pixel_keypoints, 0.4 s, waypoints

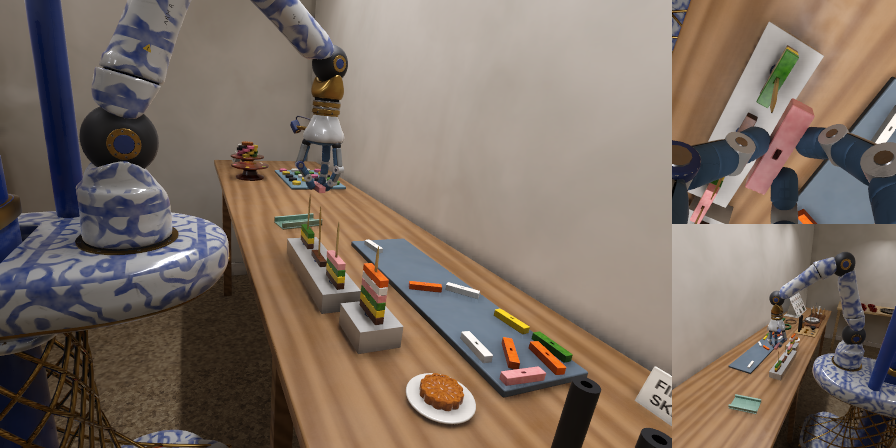R -36 -91 892, -10 95 30, 94 -1 35, 20, tips 0 -18 147, 15 8 146, -16 10 146. Base. Camera 383, 7 -95 -31

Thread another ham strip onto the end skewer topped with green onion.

R487357503477438506487437500t500503499i499497499m500497500 B500500500
